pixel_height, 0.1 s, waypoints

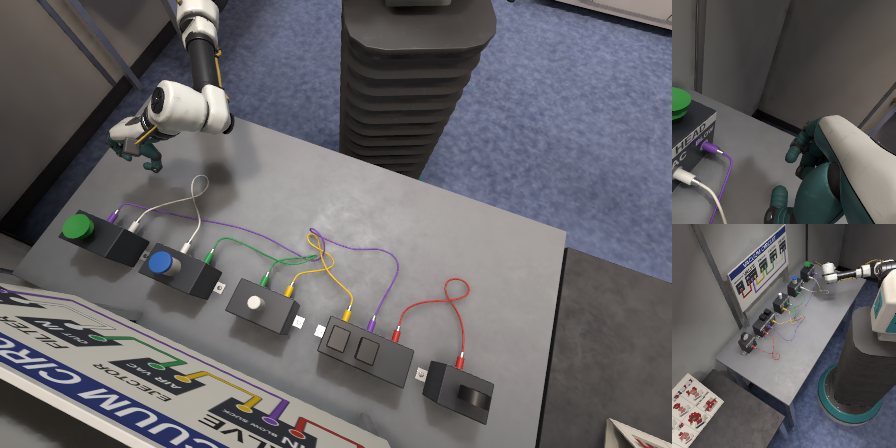R -429 587 357, -29 93 -23, -91 -19 36, 15, tips 17 26 106, 17 69 108, 7 43 74, -10 40 66, -21 39 60. Base. Camera 718, 0 94 35, 100 0 0

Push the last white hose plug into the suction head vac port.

done
